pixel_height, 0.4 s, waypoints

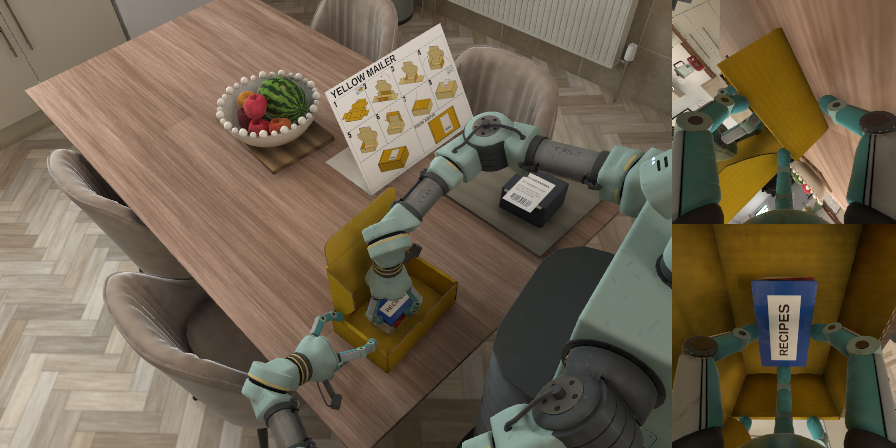R 17 1074 685, 0 100 0, 29 0 -96, 61, tips 0 -40 146, 35 20 146, -30 17 146. L -68 1063 603, 59 51 63, -35 86 -36, 88, tips 0 52 146, 45 -26 146, -45 -26 147. Base. Camera 1127, -7 75 66, 100 9 0

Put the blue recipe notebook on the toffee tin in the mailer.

R388307052500500500509t500494500i505503500m494504500 L350345045496500503485i496525497m502520499 B500500500
